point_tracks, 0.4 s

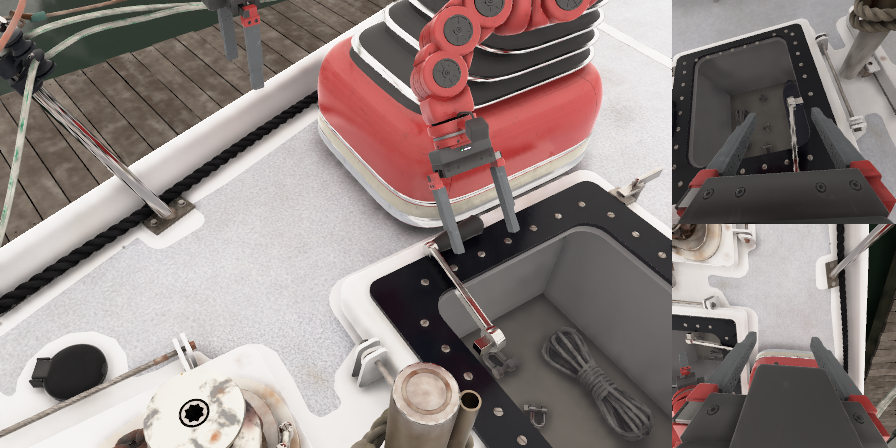R -134 -230 849, 1 69 73, -50 -63 60, 80. L 216 15 850, 31 94 13, -92 34 -21, 80. Camera 877, -1 -69 -73
0: (231.5, -17.7, 0.762)
1: (257.4, 80.6, 0.820)
2: (229.0, 48.5, 0.879)
10: (460.2, 154.0, 0.834)
11: (453.7, 245.1, 0.839)
12: (513.5, 221.7, 0.860)

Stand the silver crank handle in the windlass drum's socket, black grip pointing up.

0: (236.2, 14.0, 0.793)
1: (260.9, 106.5, 0.851)
2: (233.2, 73.8, 0.910)
10: (455.9, 176.8, 0.865)
11: (449.6, 264.5, 0.871)
12: (507.4, 241.4, 0.892)
